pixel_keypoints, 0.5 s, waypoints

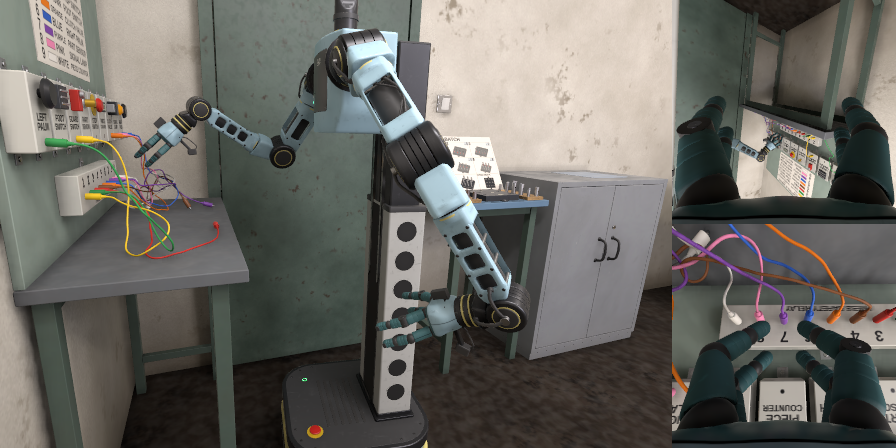R -575 -198 1154, -70 71 -9, 34 23 -91, 26, tips 19 -21 131, 19 21 131, -19 21 131, -19 -21 131. L 132 196 801, -77 24 59, -52 31 -80, 112, tips 19 66 131, 19 -66 131, -19 -66 131, -19 66 131. Base. Camera 1101, 2 -97 -24

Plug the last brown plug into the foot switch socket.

R362366507337404530332405522t500499500i500501500m500501500r500500500 L616630500548664500573616500t500500500r500500500 B500500500
